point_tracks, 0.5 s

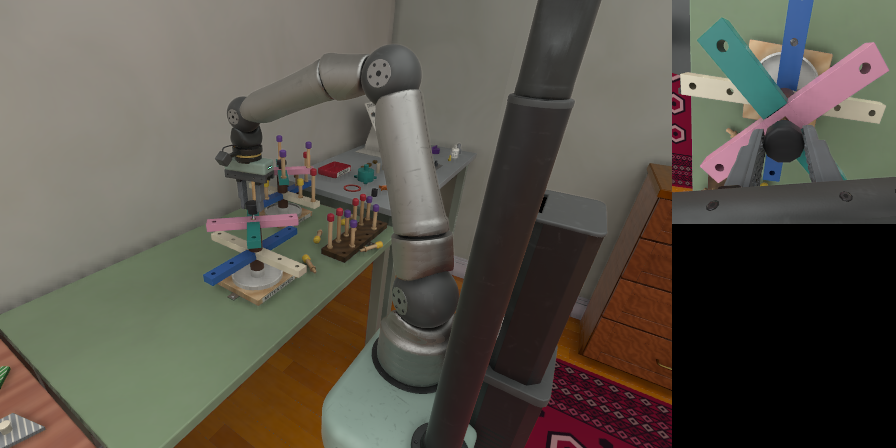R -212 -49 908, -3 89 46, -95 -17 28, 34. Base. Camera 618, 4 -89 -46
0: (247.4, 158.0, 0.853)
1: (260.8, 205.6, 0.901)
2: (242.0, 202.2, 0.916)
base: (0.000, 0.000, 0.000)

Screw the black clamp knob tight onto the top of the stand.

0: (247.8, 164.3, 0.861)
1: (259.4, 210.9, 0.910)
2: (244.2, 208.1, 0.922)
